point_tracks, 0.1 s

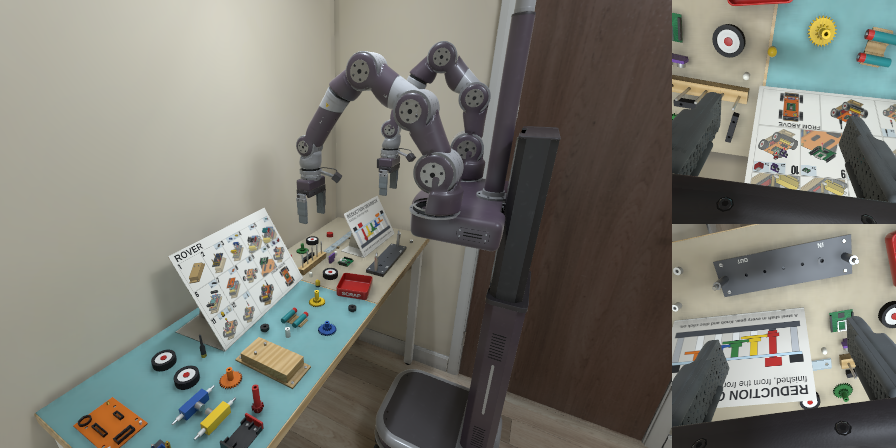R 201 -135 1313, 1 92 38, -49 34 -80, 94. L -77 -31 1118, 1 92 38, -49 34 -80, 94. Base. Camera 684, -1 -92 -38
0: (388.9, 156.5, 1.267)
1: (392.7, 184.1, 1.359)
2: (381.7, 191.6, 1.267)
10: (310.0, 177.7, 1.072)
11: (301.5, 219.2, 1.072)
12: (320.7, 208.2, 1.163)
base: (0.000, 0.000, 0.000)

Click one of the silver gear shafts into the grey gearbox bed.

0: (384.6, 158.3, 1.271)
1: (386.9, 186.9, 1.346)
2: (379.5, 191.9, 1.287)
10: (309.8, 177.7, 1.073)
11: (301.4, 219.2, 1.072)
12: (320.6, 208.3, 1.164)
